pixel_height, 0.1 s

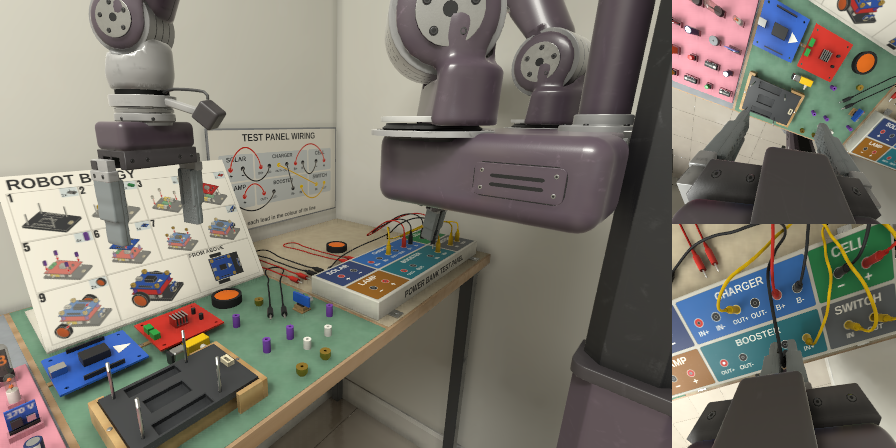R 232 261 844, -13 98 16, 76 0 65, 12. L -221 125 437, -1 100 0, 47 0 88, 94. Base. Camera 358, 0 27 96, 100 -1 0

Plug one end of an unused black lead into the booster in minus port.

R429235089500502500499 L158223233 B500500500
